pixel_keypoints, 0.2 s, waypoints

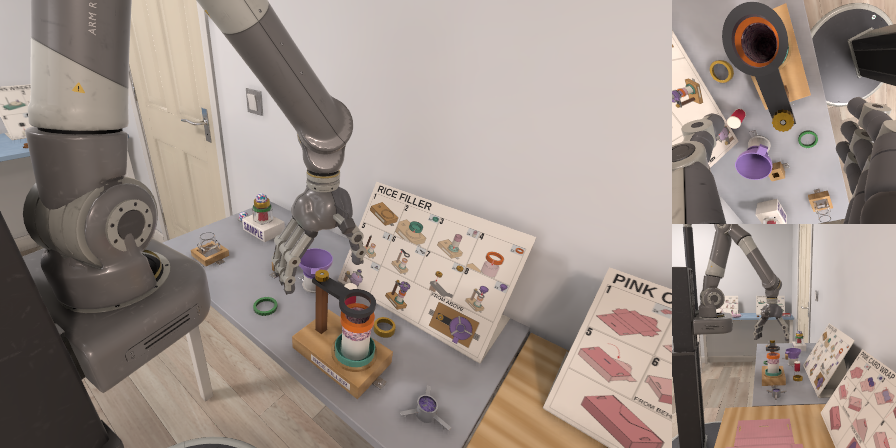R -29 83 736, -3 87 49, -90 19 -40, 141, tips 0 -84 176, 30 81 179, 0 80 179, -30 81 179. Camera 654, 3 -87 -49

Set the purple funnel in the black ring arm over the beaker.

R485466498513531501453560495t500509499i500489499m500490499r500490499
